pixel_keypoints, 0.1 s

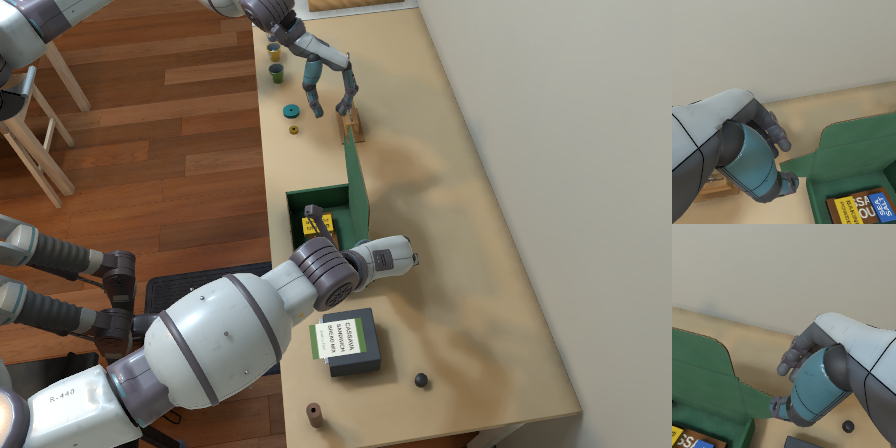R 81 64 939, -5 13 99, 99 -14 6, 32, tips 21 31 154, 30 84 155, 6 84 154. L -13 -262 1102, 3 85 53, -96 17 -22, 32, tips 21 -32 153, 30 -84 154, 6 -84 154. Base. Camera 1079, -3 -55 -84

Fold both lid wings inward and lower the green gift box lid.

R550541500528551500552545499t500500500m500499500 L498251539490332537514328532i500500500m500501500 B500500500
